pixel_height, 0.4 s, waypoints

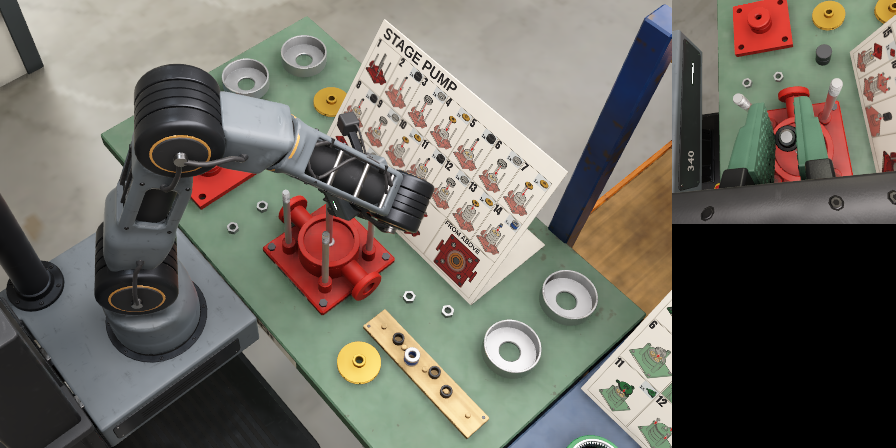R 10 1012 720, -52 59 62, 76 -1 65, 18. Base. Camera 1254, 2 85 53, 100 -2 0

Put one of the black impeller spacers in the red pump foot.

R331181236527499523497 B500500500
